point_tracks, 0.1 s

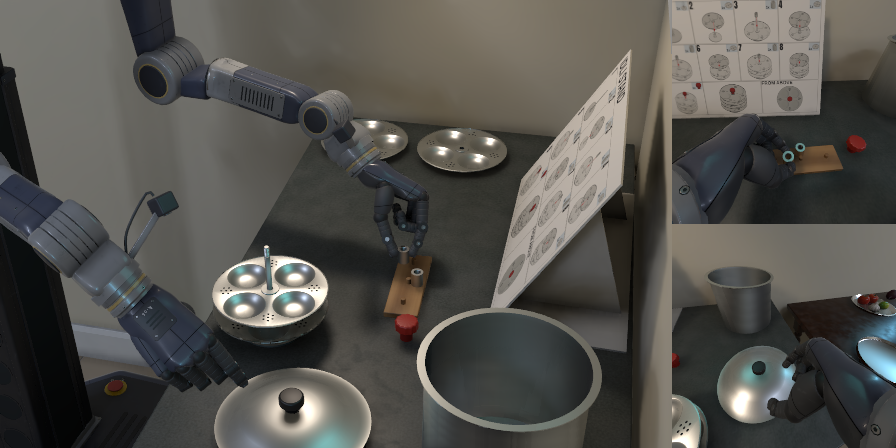R -133 168 1148, 43 55 72, 59 43 -68, 34, tips 15 13 124, 15 81 125, 6 43 74, -10 40 66, -21 39 59. L 103 36 1444, 2 100 -3, -100 2 2, 4, tips 15 -32 124, 16 -59 126, 6 -44 68, -10 -40 60, -21 -39 55. Base. Camera 884, -3 -83 -55
0: (168.0, 315.2, 1.062)
1: (212.5, 351.2, 1.166)
2: (235.2, 375.1, 1.130)
3: (0.015, 0.013, 0.124)
4: (0.015, 0.081, 0.125)
5: (0.006, 0.043, 0.074)
6: (-0.010, 0.040, 0.066)
7: (-0.021, 0.039, 0.059)
10: (401.1, 167.8, 1.448)
11: (395.1, 247.4, 1.445)
12: (411.0, 247.0, 1.444)
13: (0.015, -0.032, 0.124)
14: (0.016, -0.059, 0.126)
15: (0.006, -0.044, 0.068)
16: (-0.010, -0.040, 0.060)
17: (-0.021, -0.039, 0.055)
base: (0.000, 0.000, 0.000)

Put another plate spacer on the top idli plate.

0: (167.6, 315.1, 1.062)
1: (212.1, 350.9, 1.166)
2: (235.0, 375.1, 1.129)
7: (-0.021, 0.039, 0.060)
10: (385.7, 159.3, 1.419)
11: (377.1, 240.1, 1.417)
12: (390.6, 240.4, 1.416)
13: (0.016, -0.043, 0.121)
14: (0.017, -0.047, 0.121)
15: (0.006, -0.044, 0.066)
16: (-0.010, -0.040, 0.059)
17: (-0.021, -0.039, 0.054)
